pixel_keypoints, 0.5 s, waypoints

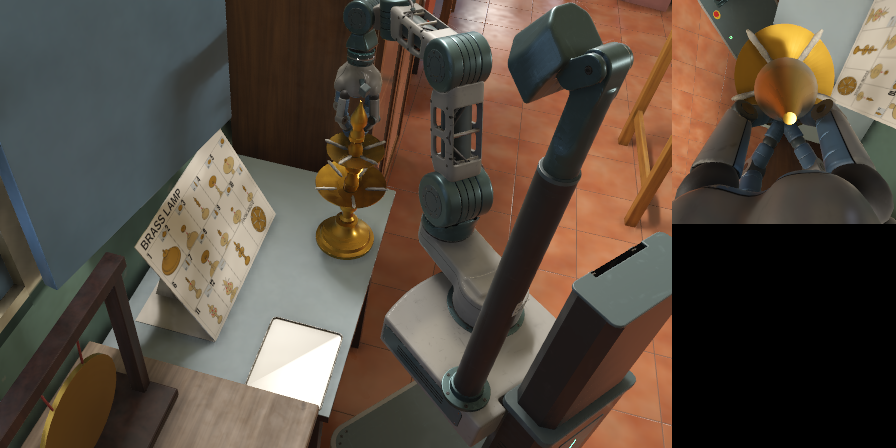R 43 -221 1472, -6 82 57, -76 -41 50, 8, tips 0 -17 158, 17 0 157, 0 11 155, -10 0 155. Base. Camera 1217, 7 -69 -72

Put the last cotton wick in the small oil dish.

R522282500523359499512352501t500499500i501500500m500507500r492500500 B500500501
